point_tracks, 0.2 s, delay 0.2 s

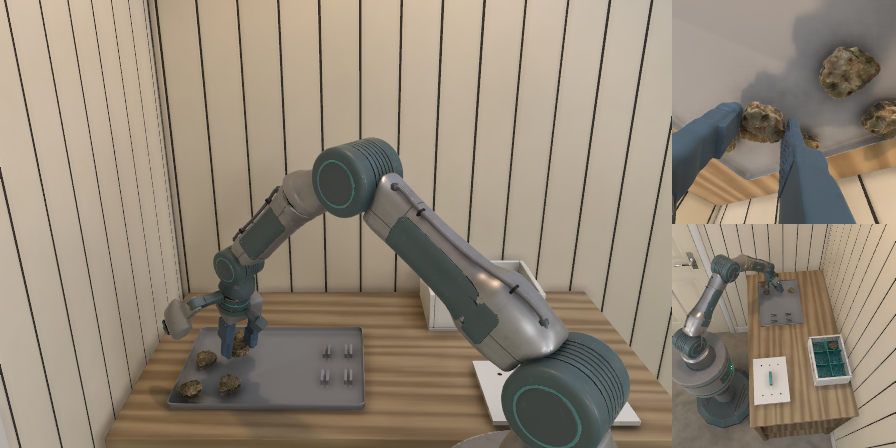R -235 276 1278, -18 81 56, -78 23 -59, 44. Base. Camera 755, -2 -94 -35
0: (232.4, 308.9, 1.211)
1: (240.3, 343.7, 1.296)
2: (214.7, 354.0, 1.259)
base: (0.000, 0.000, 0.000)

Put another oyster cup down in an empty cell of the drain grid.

0: (268.3, 278.2, 1.217)
1: (269.8, 315.6, 1.299)
2: (250.3, 324.4, 1.263)
